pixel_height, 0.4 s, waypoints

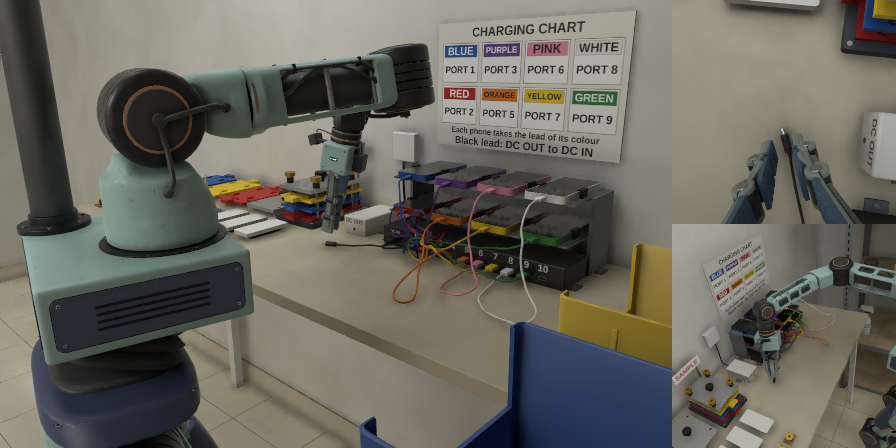R -21 359 1229, -19 98 8, 40 0 92, 19. Base. Camera 417, -1 28 96, 100 3 0

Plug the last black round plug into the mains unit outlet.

R332234027504499508500 B500500500
